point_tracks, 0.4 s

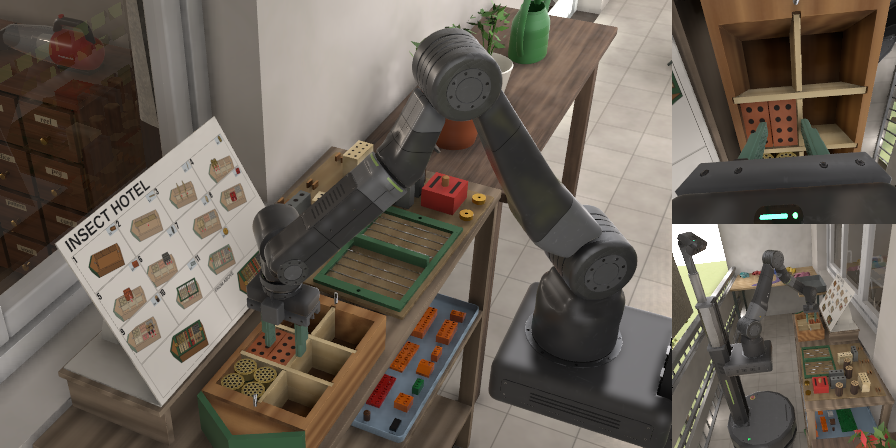R -84 198 1568, 1 82 58, 89 25 -37, 47. Base. Camera 1995, 0 -82 -58
0: (281.6, 285.8, 1.499)
1: (267.0, 335.8, 1.580)
2: (302.3, 347.9, 1.555)
base: (0.000, 0.000, 0.000)

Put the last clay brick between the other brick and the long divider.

0: (282.2, 272.1, 1.487)
1: (268.5, 323.7, 1.567)
2: (300.9, 334.8, 1.545)
